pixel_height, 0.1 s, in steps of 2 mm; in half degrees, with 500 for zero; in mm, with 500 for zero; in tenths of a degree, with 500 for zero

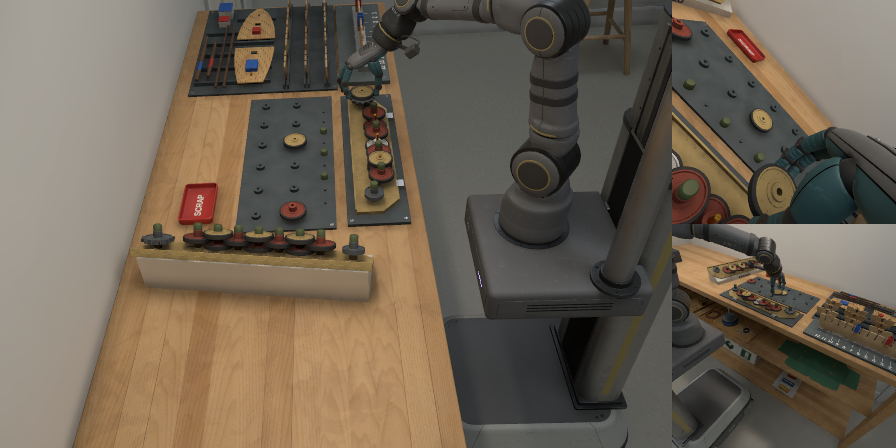R 28 753 1223, 0 100 0, -100 0 -2, 45, tips 13 10 105, 20 68 105, 5 68 105. Base. Camera 1673, -2 68 73, 100 4 0

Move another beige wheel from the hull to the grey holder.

R335084458500500500485t500513499i500495500m500493498 B500500500
